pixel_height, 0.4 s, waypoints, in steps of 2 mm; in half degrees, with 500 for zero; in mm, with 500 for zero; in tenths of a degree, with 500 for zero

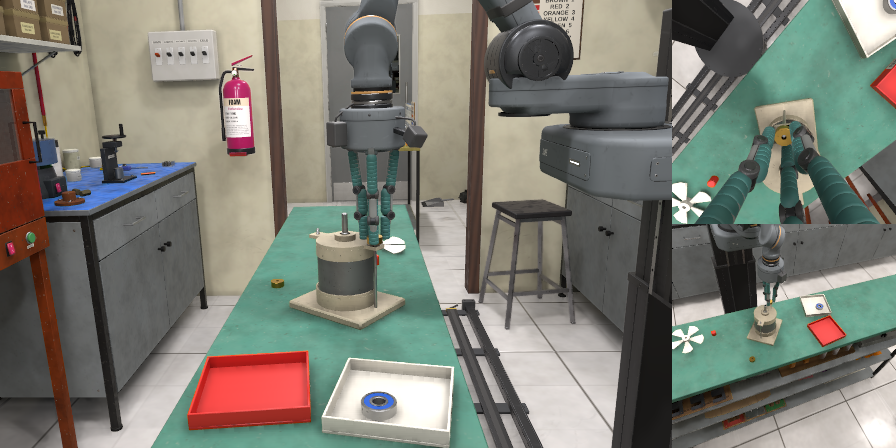R 55 228 852, 0 100 1, -12 1 -99, 24. Base. Camera 1232, -1 24 97, 100 3 0

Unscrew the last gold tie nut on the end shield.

R373232502499395499496 B500500500
